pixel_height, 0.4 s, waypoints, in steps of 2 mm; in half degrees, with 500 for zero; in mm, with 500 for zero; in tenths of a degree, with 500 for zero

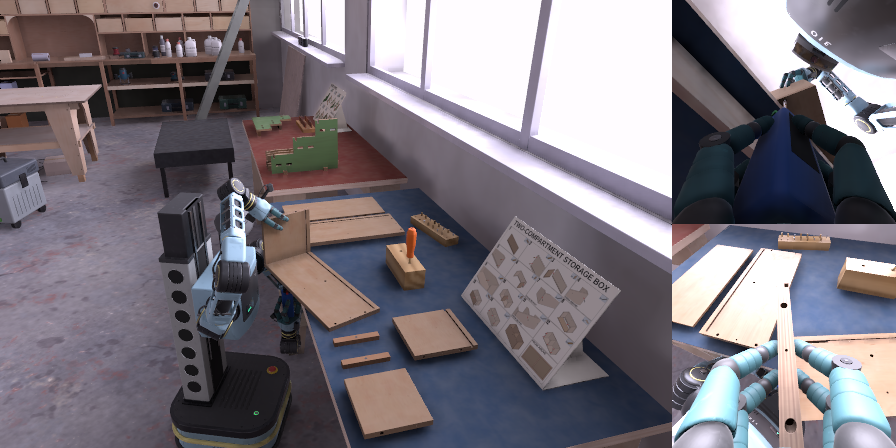R -196 725 1541, 65 67 37, 50 0 -86, 7, tips 18 -10 130, 19 14 131, -19 14 131, -19 -9 130. L -187 1046 1542, 2 -100 0, -59 -1 -81, 16, tips 20 15 128, 19 -17 130, -19 -16 130, -19 16 130. Base. Camera 1735, 0 43 90, 100 1 0

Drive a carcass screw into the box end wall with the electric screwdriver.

R280224500501501500493t500538470i500449437m500448437r500548442 L287296348500500500485t496465476i505551445m504550444r504450442 B500500500
